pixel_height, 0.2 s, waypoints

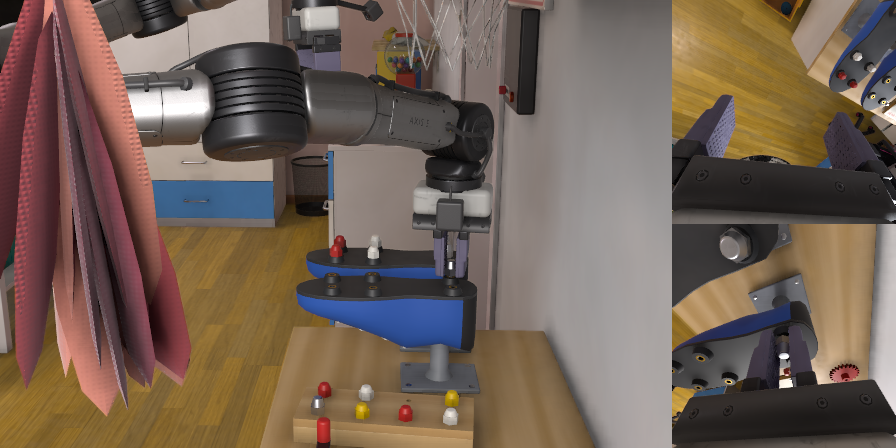R 145 347 1055, 0 100 0, 97 0 -22, 14. L -28 139 1351, 5 100 -3, 27 -4 -96, 94. Camera 500, 0 27 96, 100 1 0

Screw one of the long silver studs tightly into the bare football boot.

R450263153500500500508 L318075362
